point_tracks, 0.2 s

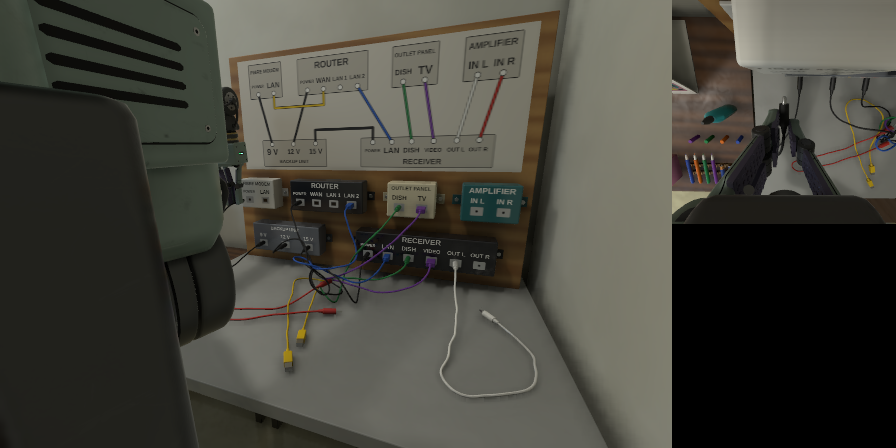R -278 -72 835, 5 94 33, 94 7 -34, 11. Base. Camera 1130, -2 -97 -25
0: (227.1, 152.6, 0.796)
1: (229.8, 196.6, 0.841)
2: (239.0, 197.0, 0.830)
base: (0.000, 0.000, 0.000)

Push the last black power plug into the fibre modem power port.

0: (231.2, 153.2, 0.810)
1: (235.0, 196.4, 0.855)
2: (241.3, 196.8, 0.847)
